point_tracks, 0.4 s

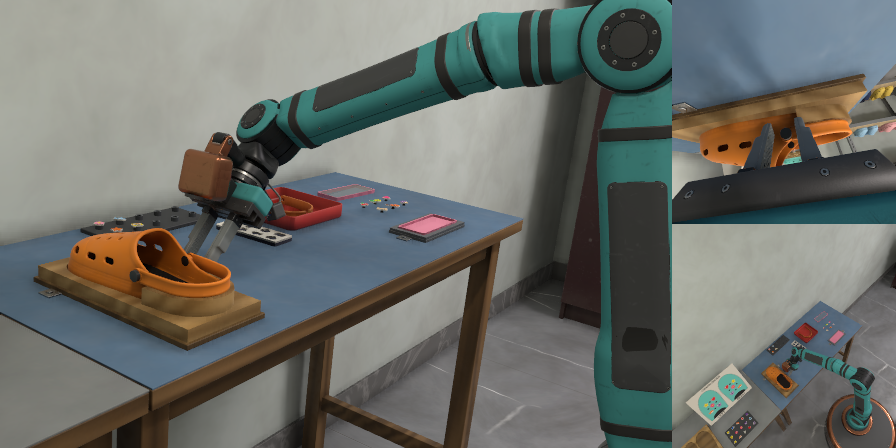R -198 46 1137, -43 84 -34, 83 22 -50, 30. Base. Camera 442, 9 -95 -28
0: (238.3, 187.0, 1.178)
1: (186.8, 250.3, 1.150)
2: (212.3, 258.6, 1.125)
base: (0.000, 0.000, 0.000)

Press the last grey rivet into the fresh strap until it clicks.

0: (256.9, 162.5, 1.170)
1: (202.4, 223.8, 1.149)
2: (225.6, 232.3, 1.119)
